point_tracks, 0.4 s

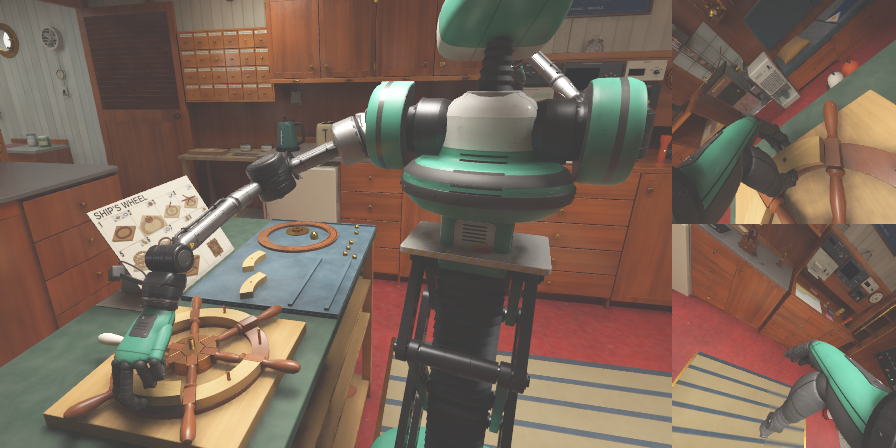R 551 -388 1314, 2 94 33, 43 -31 85, 96, tips 15 -12 123, 21 106 124, 4 106 125, -13 107 122, -28 104 102. L -319 278 668, 4 94 34, 22 -34 91, 29, tips 15 -23 124, 24 -67 125, 6 -67 125, -10 -43 56, -22 -41 51. Base. Camera 558, -2 -94 -34
0: (506.6, 66.4, 1.274)
1: (500.6, 106.4, 1.265)
2: (503.0, 104.4, 1.364)
3: (0.015, -0.012, 0.123)
4: (0.021, 0.106, 0.124)
5: (0.004, 0.106, 0.125)
6: (-0.013, 0.107, 0.122)
7: (-0.028, 0.104, 0.102)
10: (128.9, 328.2, 0.627)
11: (154.0, 378.7, 0.690)
12: (134.6, 399.9, 0.645)
13: (0.015, -0.023, 0.124)
14: (0.024, -0.067, 0.125)
15: (0.006, -0.067, 0.125)
16: (-0.010, -0.043, 0.056)
17: (-0.022, -0.041, 0.051)
base: (0.000, 0.000, 0.000)

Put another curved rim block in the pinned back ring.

0: (506.6, 66.3, 1.274)
1: (500.6, 106.4, 1.265)
2: (503.0, 104.4, 1.363)
10: (129.9, 332.5, 0.629)
11: (152.1, 385.4, 0.686)
12: (138.6, 400.5, 0.655)
13: (0.016, -0.043, 0.119)
14: (0.023, -0.059, 0.123)
15: (0.006, -0.058, 0.122)
16: (-0.010, -0.042, 0.056)
17: (-0.021, -0.041, 0.052)
